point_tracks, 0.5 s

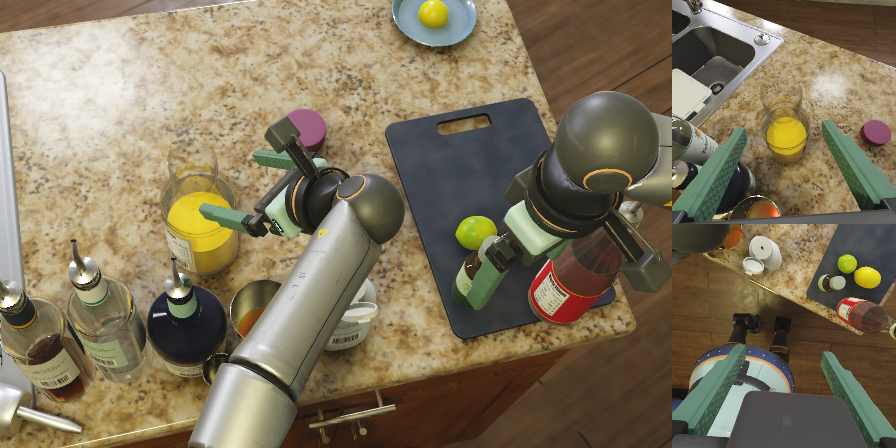R 165 43 790, -8 43 90, 82 -48 31, 80. L -111 -44 974, -62 -14 77, 62 -69 38, 80. Camera 1132, 8 -43 -90
0: (556.0, 211.9, 0.683)
1: (473.3, 297.9, 0.775)
2: (556.0, 243.7, 0.806)
10: (298.8, 195.9, 0.882)
11: (265.2, 154.7, 0.993)
12: (206.5, 213.9, 0.956)

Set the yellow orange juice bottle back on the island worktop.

done
